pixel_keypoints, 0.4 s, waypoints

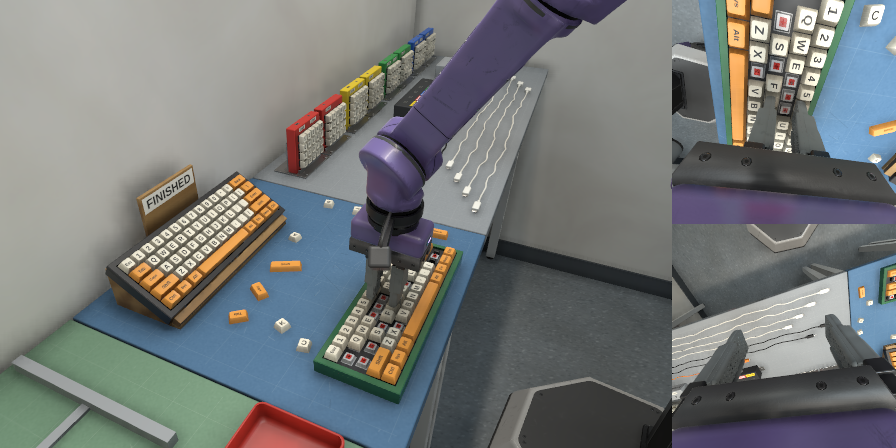R 377 -344 819, 0 83 56, -54 47 -70, 94. L 68 93 676, -2 80 60, -90 -28 34, 22. Camera 1320, 0 -83 -56

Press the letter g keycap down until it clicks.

R741106500728187500713205500 L555506510535601508561614510
